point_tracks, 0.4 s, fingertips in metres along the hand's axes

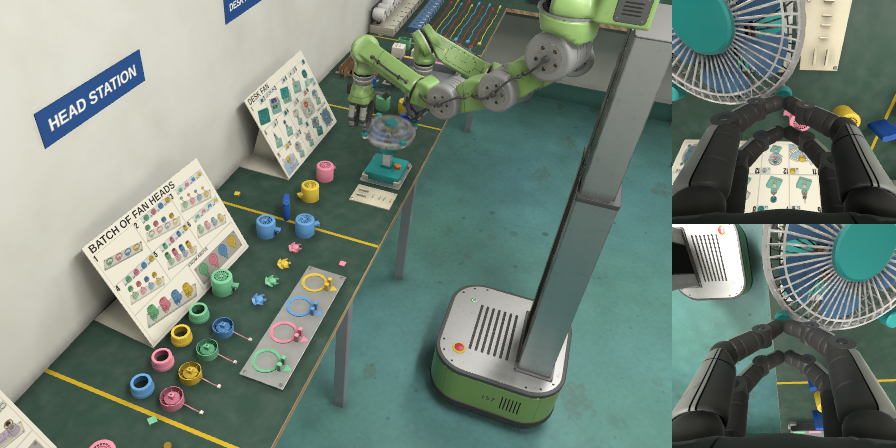R 266 -360 1991, -3 77 64, -92 -27 28, 0, tips 19 -7 146, 18 6 146, -18 6 146, -18 -7 145. L 77 -314 1929, -3 77 64, -38 58 -72, 0, tips 18 6 146, 18 -7 146, -18 -6 146, -18 7 146. Base. Camera 1197, 3 -77 -64
0: (420.4, 79.5, 1.915)
1: (419.1, 113.8, 1.988)
2: (413.2, 112.5, 1.994)
3 thumb: (0.019, -0.007, 0.146)
4 index: (0.018, 0.006, 0.146)
5 middle: (-0.018, 0.006, 0.146)
6 ring: (-0.018, -0.007, 0.145)
10: (361.4, 89.7, 1.853)
11: (358.2, 125.5, 1.922)
12: (360.4, 122.6, 1.937)
13 thumb: (0.018, 0.006, 0.146)
14 index: (0.018, -0.007, 0.146)
15 middle: (-0.018, -0.006, 0.146)
16 ring: (-0.018, 0.007, 0.146)
base: (0.000, 0.000, 0.000)

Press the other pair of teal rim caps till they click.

0: (420.2, 81.7, 1.920)
1: (418.9, 115.9, 1.993)
2: (413.0, 114.5, 1.999)
3 thumb: (0.019, -0.004, 0.145)
4 index: (0.018, 0.003, 0.145)
5 middle: (-0.018, 0.003, 0.144)
6 ring: (-0.018, -0.004, 0.144)
10: (361.4, 91.8, 1.857)
11: (358.2, 127.5, 1.927)
12: (360.4, 124.5, 1.941)
13 thumb: (0.018, 0.003, 0.144)
14 index: (0.018, -0.004, 0.145)
15 middle: (-0.018, -0.001, 0.144)
16 ring: (-0.018, 0.002, 0.144)
